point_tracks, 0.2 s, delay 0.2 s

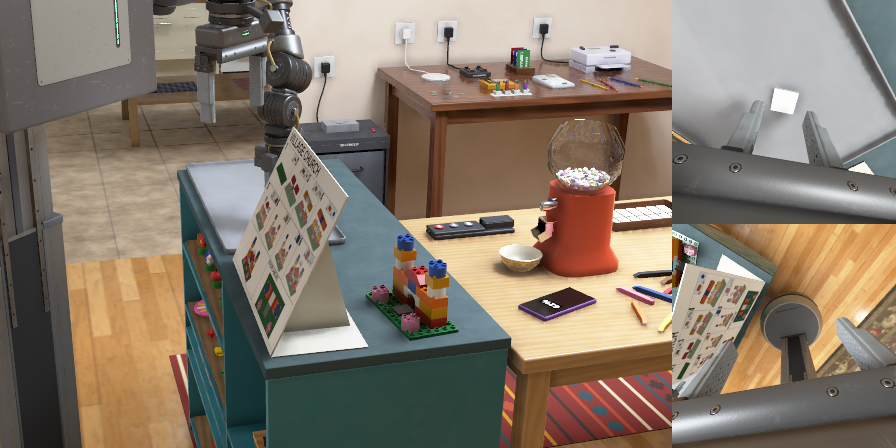R -150 -172 1447, -2 93 36, -51 30 -81, 110. L -124 -53 2208, -2 93 36, 79 23 -57, 44. Base. Camera 803, 2 -93 -36
0: (230.4, 21.6, 1.404)
1: (257.6, 95.6, 1.500)
2: (204.9, 114.0, 1.395)
10: (278.8, 147.1, 2.164)
11: (290.2, 202.2, 2.189)
12: (268.2, 195.8, 2.226)
base: (0.000, 0.000, 0.000)

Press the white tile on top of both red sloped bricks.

0: (230.2, 21.8, 1.404)
1: (257.5, 95.8, 1.500)
2: (204.8, 114.3, 1.395)
10: (278.8, 152.2, 2.167)
11: (290.1, 207.1, 2.192)
12: (268.2, 200.7, 2.228)
